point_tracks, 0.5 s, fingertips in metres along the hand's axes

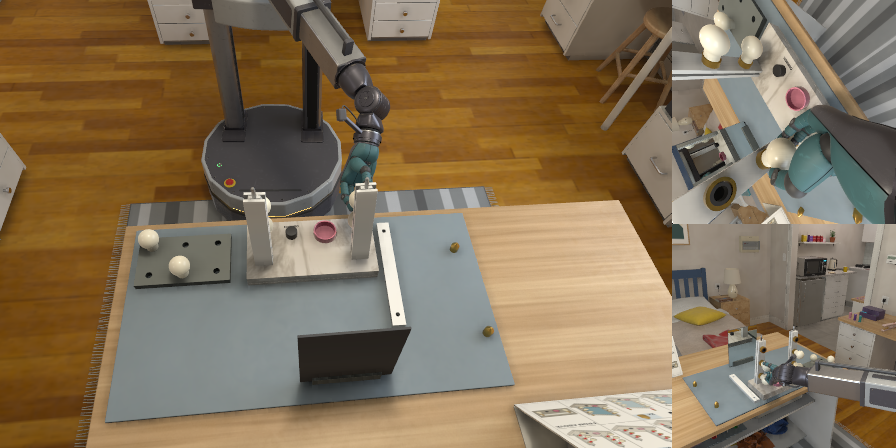R 52 -52 1017, 17 80 -57, -47 57 67, 32, tips 13 23 121, 24 72 122, 5 69 123, -8 29 64, -17 31 56. Base. Camera 973, 5 -56 -83
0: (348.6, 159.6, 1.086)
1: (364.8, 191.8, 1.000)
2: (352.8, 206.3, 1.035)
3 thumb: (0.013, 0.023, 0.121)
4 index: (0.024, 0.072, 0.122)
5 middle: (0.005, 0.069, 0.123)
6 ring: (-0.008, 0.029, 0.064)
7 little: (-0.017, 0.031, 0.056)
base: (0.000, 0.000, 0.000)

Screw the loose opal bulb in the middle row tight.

0: (349.0, 159.9, 1.087)
1: (362.2, 194.0, 1.005)
2: (355.7, 204.3, 1.031)
3 thumb: (0.021, 0.053, 0.110)
4 index: (0.022, 0.060, 0.120)
5 middle: (0.005, 0.048, 0.114)
6 ring: (-0.008, 0.029, 0.063)
7 little: (-0.017, 0.031, 0.057)
